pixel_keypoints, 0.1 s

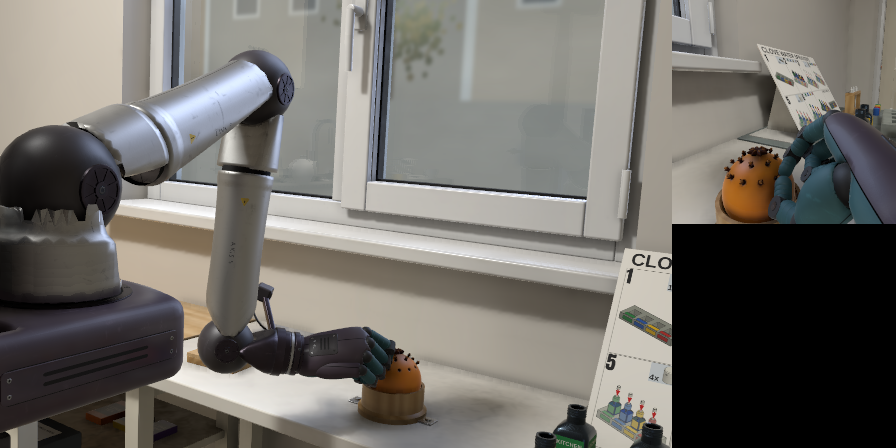R 67 214 1067, 62 54 57, 78 -45 -43, 0, tips 18 37 106, 19 52 108, 7 45 65, -10 42 58, -21 41 53. Base. Camera 410, 5 -99 -12

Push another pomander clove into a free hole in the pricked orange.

R493660499538719499549711499t501500500i500499500m500500500r500500500l500500500 B500500500
